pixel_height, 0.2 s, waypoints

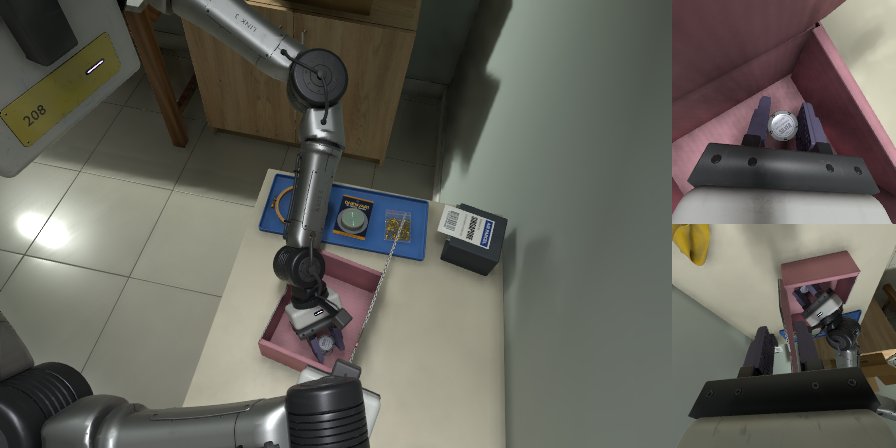R 44 598 107, 12 94 32, -93 0 36, 30. L 40 814 231, 34 71 -62, -88 0 -48, 33. Base. Camera 856, 6 85 53, 100 -7 0

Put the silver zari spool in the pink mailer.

R337393259 L326345042500500500511 B500500500
